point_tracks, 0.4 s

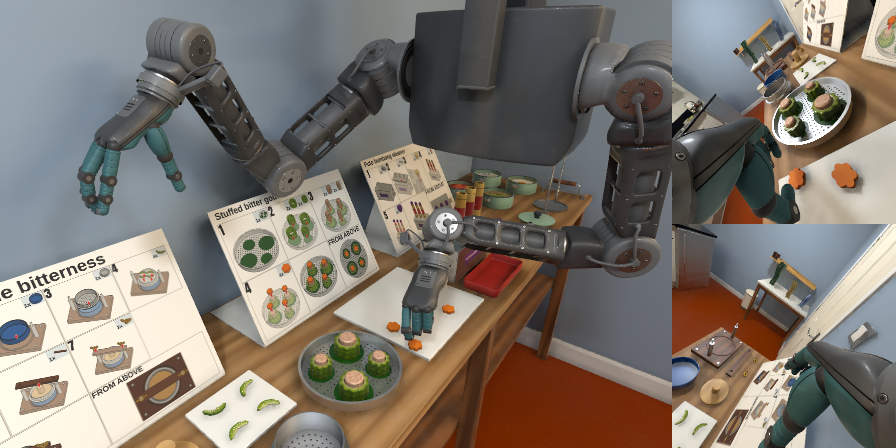R -279 -42 607, 0 92 40, -63 31 -71, 96, tips 15 -12 123, 21 106 124, 4 106 125, -13 107 122. L 164 221 855, 6 94 34, 50 -32 80, 26, tips 16 -18 108, 17 -73 107, 6 -44 73, -10 -40 66. Camera 1427, 0 -92 -40
0: (124.7, 107.8, 0.560)
1: (177.4, 183.7, 0.648)
2: (99.6, 204.6, 0.566)
3: (0.015, -0.012, 0.123)
4: (0.021, 0.106, 0.124)
5: (0.004, 0.106, 0.125)
6: (-0.013, 0.107, 0.122)
10: (416.1, 279.1, 0.815)
11: (419.8, 326.4, 0.873)
12: (411.8, 338.3, 0.837)
13: (0.016, -0.018, 0.108)
14: (0.017, -0.073, 0.107)
15: (0.006, -0.044, 0.073)
16: (-0.010, -0.040, 0.066)

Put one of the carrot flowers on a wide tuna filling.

0: (124.7, 107.6, 0.559)
1: (177.4, 183.6, 0.648)
2: (99.5, 204.4, 0.566)
10: (420.0, 290.1, 0.815)
11: (418.8, 333.9, 0.881)
12: (412.0, 346.9, 0.844)
13: (0.016, -0.019, 0.107)
14: (0.016, -0.075, 0.107)
15: (0.006, -0.044, 0.075)
16: (-0.010, -0.039, 0.066)
